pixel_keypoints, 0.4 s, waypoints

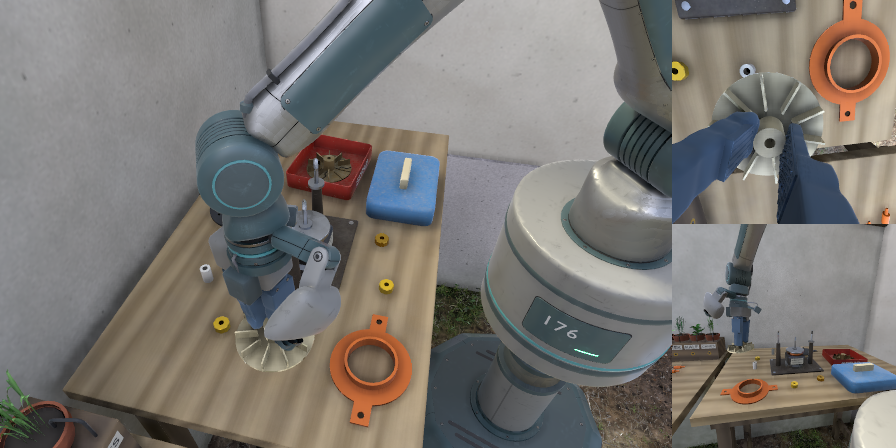R -70 132 562, 7 76 65, 82 32 -47, 23. Base. Camera 620, 0 -72 -69

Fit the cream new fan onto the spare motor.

R440348521450468510463474531 B500500500
